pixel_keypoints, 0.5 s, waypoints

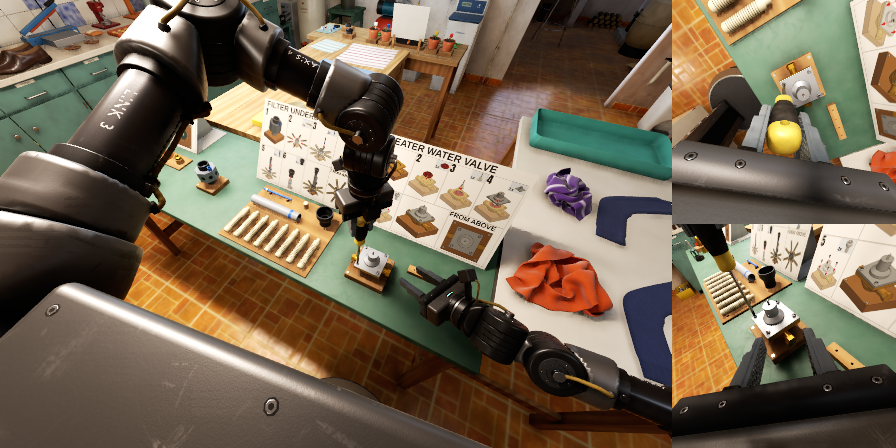R 189 131 625, -50 -33 80, 83 -43 34, 46. L 58 9 593, 1 62 78, 93 -30 23, 33. Base. Camera 705, 0 -62 -79

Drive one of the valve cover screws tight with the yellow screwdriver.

R617621501 L530451502529509485522501520 B500500500
